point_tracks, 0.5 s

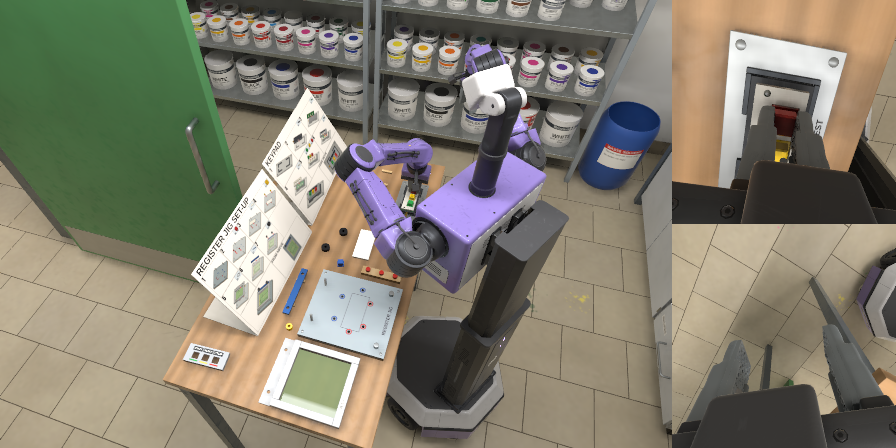R 521 -470 1879, 4 63 78, 40 70 -59, 62. L 286 -130 1730, 9 50 86, 95 23 -22, 17. Base. Camera 1321, -4 -63 -78
0: (472.6, 77.7, 1.786)
1: (461.2, 98.2, 1.904)
2: (472.9, 109.8, 1.855)
10: (415.6, 167.3, 1.627)
11: (418.6, 188.2, 1.726)
12: (408.6, 186.1, 1.734)
base: (0.000, 0.000, 0.000)

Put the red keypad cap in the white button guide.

0: (472.6, 77.7, 1.786)
1: (461.2, 98.2, 1.903)
2: (472.8, 109.8, 1.855)
10: (415.3, 168.5, 1.631)
11: (417.4, 188.9, 1.731)
12: (409.6, 187.2, 1.738)
